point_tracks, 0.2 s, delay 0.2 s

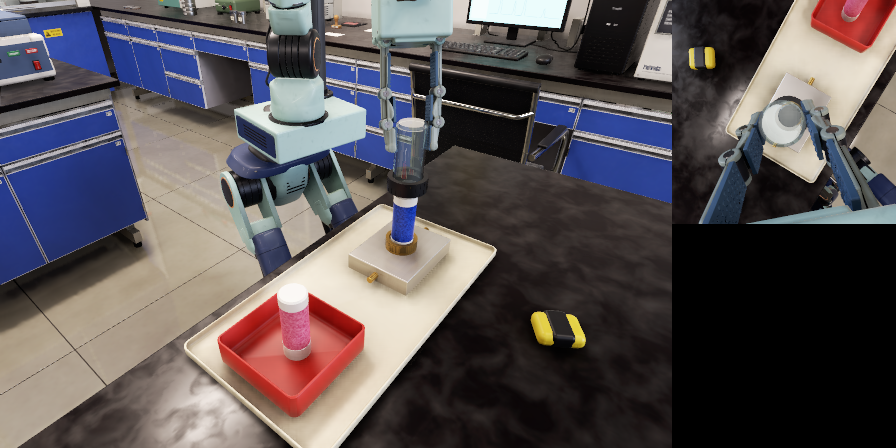R 104 -123 587, 5 97 24, -100 6 -6, 43. Camera 445, -1 -83 -55
0: (409.7, 41.7, 0.558)
1: (432.3, 133.2, 0.588)
2: (387.8, 135.4, 0.585)

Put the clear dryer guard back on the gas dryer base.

0: (407.0, 68.3, 0.576)
1: (425.7, 155.8, 0.606)
2: (389.3, 157.8, 0.603)
